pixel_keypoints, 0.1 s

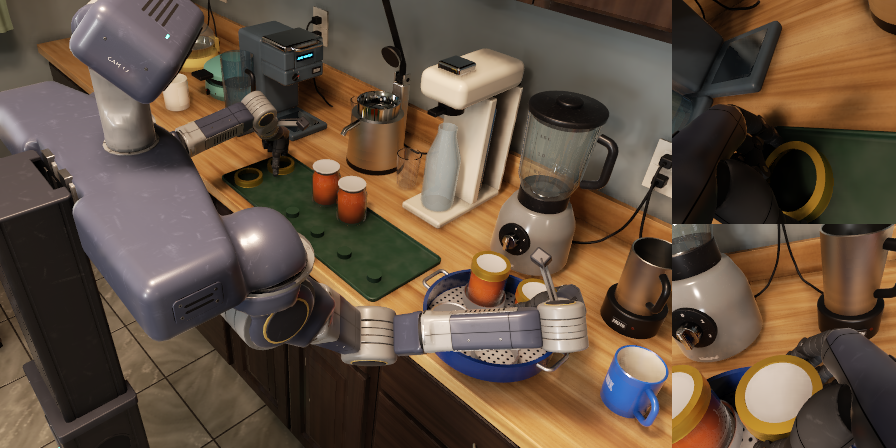R 368 144 1088, -30 17 94, 92 -22 33, 64, tips 15 5 124, 21 83 126, 3 86 126, -13 83 122, -27 82 109. L -151 -168 1596, -2 80 60, -19 59 -79, 54, tips 15 1 125, 15 -93 126, 6 -43 74, -10 -40 66, -21 -39 59. Base. Camera 841, 2 -80 -60

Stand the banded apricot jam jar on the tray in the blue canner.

R740609500676624499715605501t500498500i500502500m500502500r500502500l500503500 L442347500441416503447397498t500491500i500503500m500499500r500500500l500500500 B500500500
